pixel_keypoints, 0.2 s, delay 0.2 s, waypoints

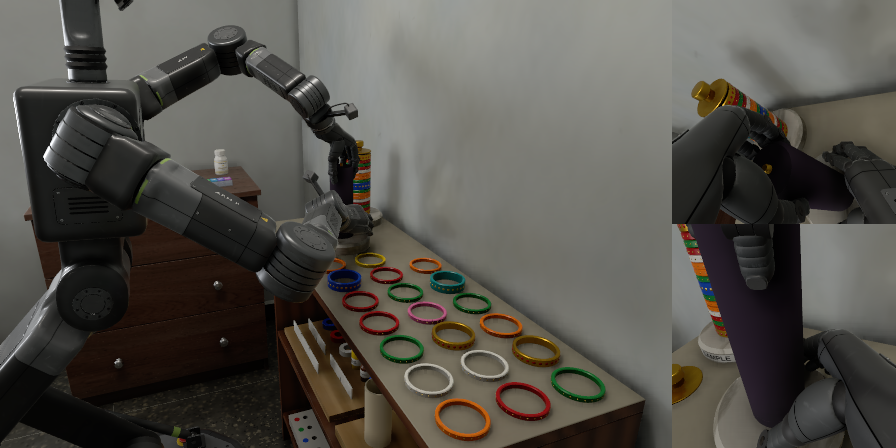R 16 15 1241, -24 46 86, 85 -32 41, 96, tips 15 -13 121, 21 105 125, 4 105 125, -13 106 121, -28 103 103. L 16 -119 1197, 0 94 33, -60 27 -75, 52, tips 15 -14 124, 21 -81 125, 4 -82 125, -13 -76 122, -28 -78 109. Base. Camera 475, -1 -94 -34

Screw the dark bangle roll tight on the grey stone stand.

R518475500485521500524499500t496499499i500500500m500500500r498495502l500501499 L505353501494427522517427480t500480497i500509499m500507499r500500500l500500500 B500501500
